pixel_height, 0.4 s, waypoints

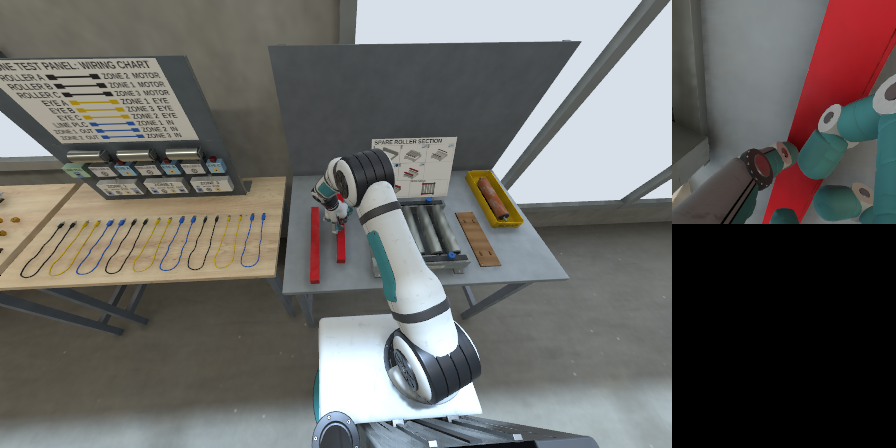R 38 835 639, 34 93 14, -74 17 65, 22, tips 0 4 144, 26 -9 109, 16 22 108, -16 22 109, -25 -8 108. Base. Camera 885, 0 80 60, 100 0 0

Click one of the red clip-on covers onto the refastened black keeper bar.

R345221047500500500499t500495503i500500500m500500500r500500500l500500500 B500500500
